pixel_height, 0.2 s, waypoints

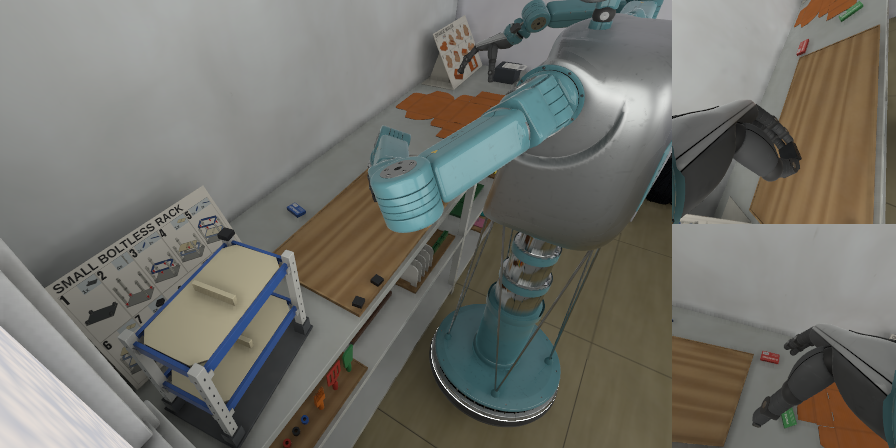R 436 481 1289, -32 92 -23, -61 -2 79, 96, tips 15 -12 123, 21 106 124, 4 106 125. L 80 618 834, -3 100 -6, 23 -5 -97, 22, tips 12 -24 124, 21 -61 125, 4 -62 124. Base. Camera 835, -4 65 76, 100 6 0

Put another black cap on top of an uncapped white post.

Rt500500500 L379193216500500500485t501488497i500507498m500506498 B500500501
